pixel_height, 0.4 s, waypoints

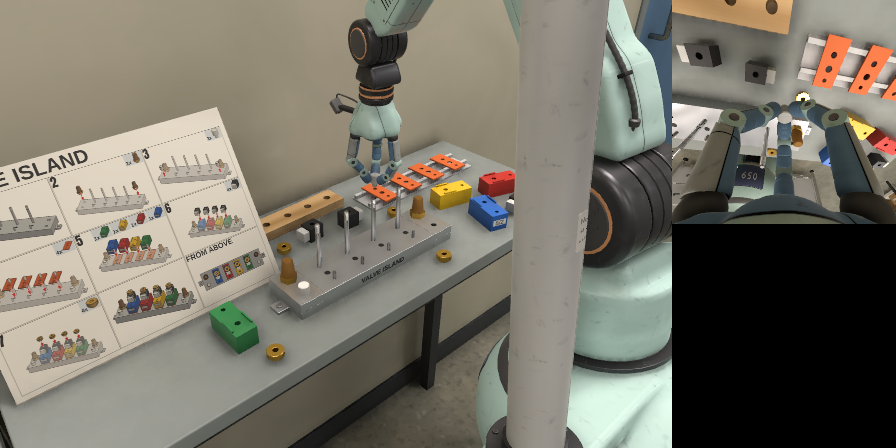R 57 484 927, -1 100 5, 94 -1 34, 12, tips 0 -13 147, 12 7 147, -13 8 146. Base. Camera 586, -2 54 84, 100 3 0

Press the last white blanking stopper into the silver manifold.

R430189102500522499488t500509496i489493494m510494494 B500500500
